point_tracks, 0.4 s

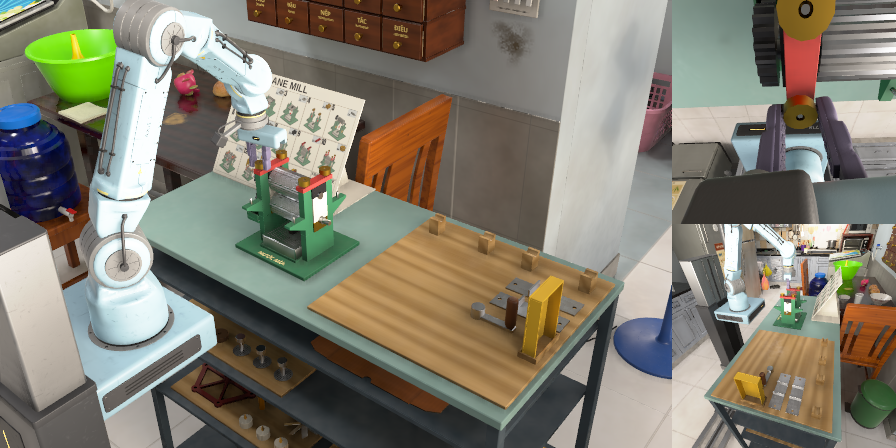R -178 -139 1676, 3 85 52, 86 24 -45, 25. Base. Camera 955, -3 -86 -52
0: (249.6, 109.7, 1.614)
1: (246.0, 158.2, 1.686)
2: (262.7, 162.4, 1.666)
base: (0.000, 0.000, 0.000)

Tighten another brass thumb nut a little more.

0: (251.5, 109.0, 1.617)
1: (253.4, 158.1, 1.685)
2: (258.8, 160.9, 1.672)
base: (0.000, 0.000, 0.001)
